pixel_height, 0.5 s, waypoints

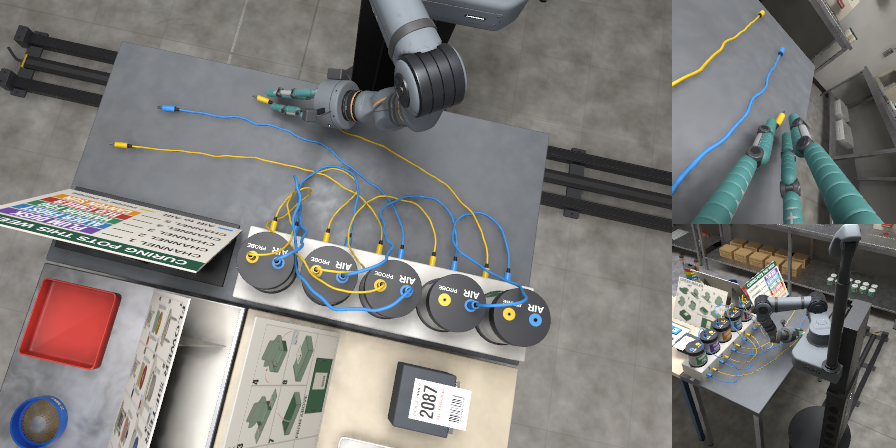R -104 1017 504, -81 49 31, -46 -87 18, 24. Base. Camera 1058, 3 98 20, 100 -3 0

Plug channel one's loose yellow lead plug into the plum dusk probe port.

R276099037500500499500 B500500500
